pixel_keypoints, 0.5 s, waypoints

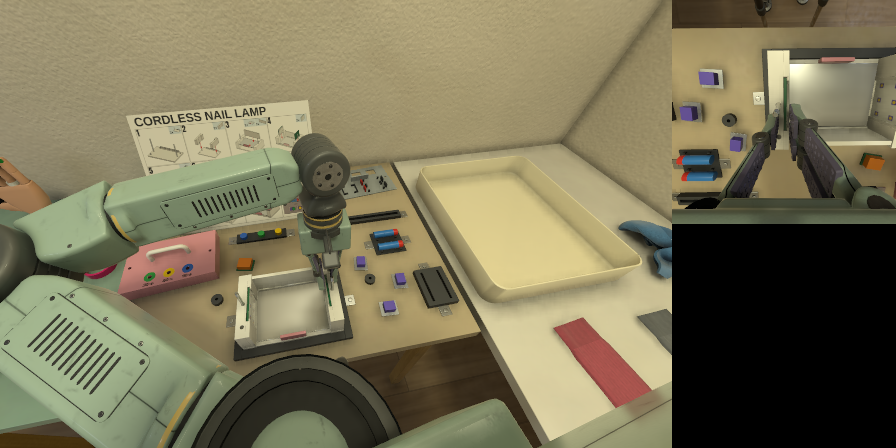R -18 103 521, 2 75 66, -99 12 -11, 13. Base. Camera 546, 0 -66 -75

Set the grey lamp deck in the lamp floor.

R503430686512487679500499657 B500500500
